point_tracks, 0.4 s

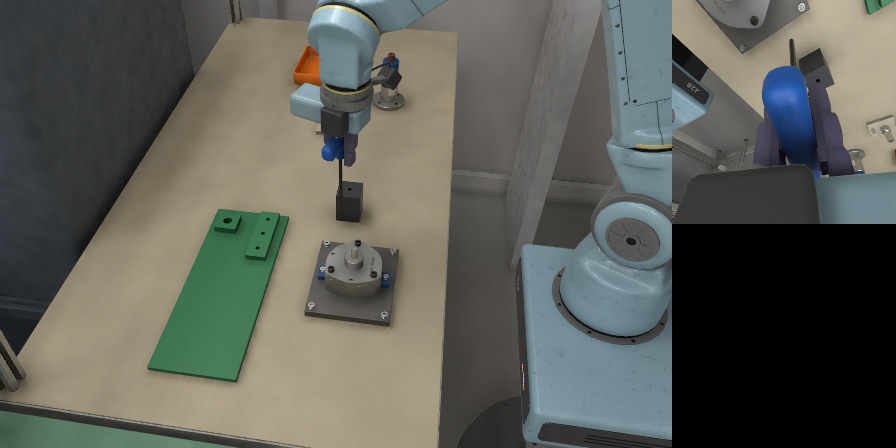R 14 -96 892, 0 74 68, -87 -33 36, 17. Camera 727, 0 -73 -68
0: (345.9, 78.4, 0.811)
1: (356.9, 158.4, 0.885)
2: (333.5, 150.8, 0.899)

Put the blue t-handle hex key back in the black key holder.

0: (355.7, 57.1, 0.877)
1: (361.1, 130.1, 0.958)
2: (347.8, 129.6, 0.959)
